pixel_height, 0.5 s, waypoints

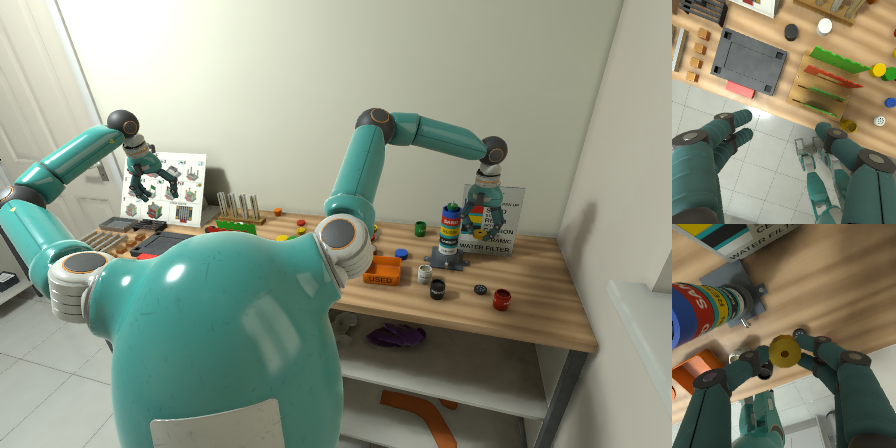R 370 537 869, 1 100 1, 78 0 -63, 27, tips 0 -23 145, 12 21 147, -12 21 146. L -560 425 997, 1 97 25, 100 -1 0, 70, tips 0 44 145, 12 -43 146, -12 -43 146. Base. Camera 708, -3 49 87, 100 6 0

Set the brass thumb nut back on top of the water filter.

R459198254499476500485t500515495i500489497m500489496 L159193284500500500501t500500500i500501500m500501500 B500500500
